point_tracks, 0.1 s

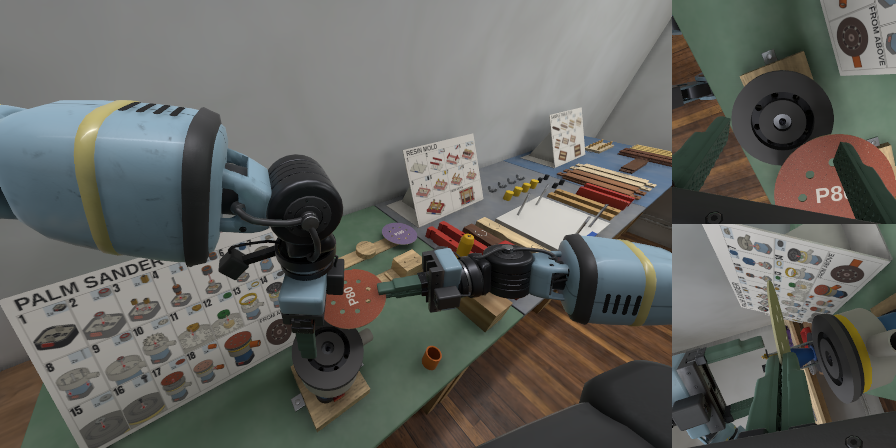R 87 119 424, -98 19 10, 21 79 58, 1. L -34 143 359, 0 81 59, 5 -59 81, 85. Base. Head -16 36. Camera 567, 0 -80 -59
0: (452.4, 278.1, 0.413)
1: (383.0, 285.6, 0.418)
2: (384.1, 292.9, 0.430)
10: (306.5, 260.6, 0.288)
11: (316.1, 289.0, 0.402)
12: (307.2, 353.2, 0.317)
base: (0.000, 0.000, 0.000)
head: (-0.280, 0.637)

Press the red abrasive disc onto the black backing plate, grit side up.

0: (453.0, 294.0, 0.406)
1: (385.8, 309.1, 0.393)
2: (386.1, 315.7, 0.405)
10: (305.7, 260.6, 0.288)
11: (315.5, 289.0, 0.402)
12: (306.4, 353.2, 0.317)
